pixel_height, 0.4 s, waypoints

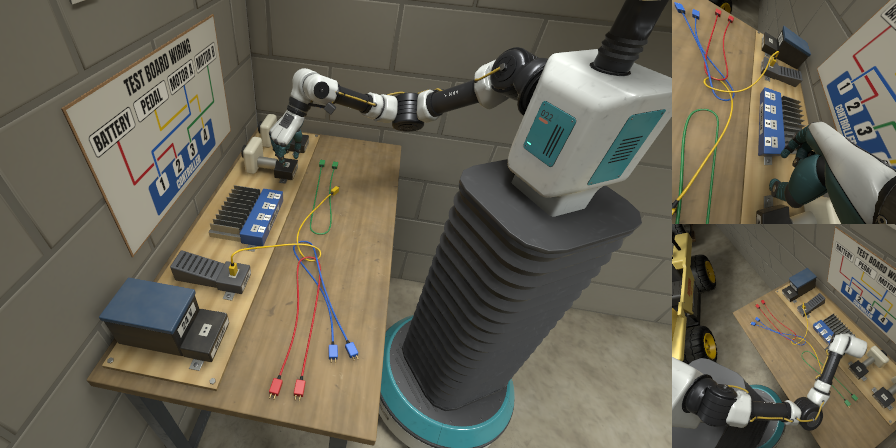R -104 632 956, 4 99 10, -65 10 -76, 20, tips 15 22 124, 15 72 125, 6 43 74, -10 40 66, -22 40 59. Base. Camera 782, 4 68 73, 100 -6 0

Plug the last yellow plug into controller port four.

R294149161528540507499t500500500i500499500m500500500l501499500 B500500500
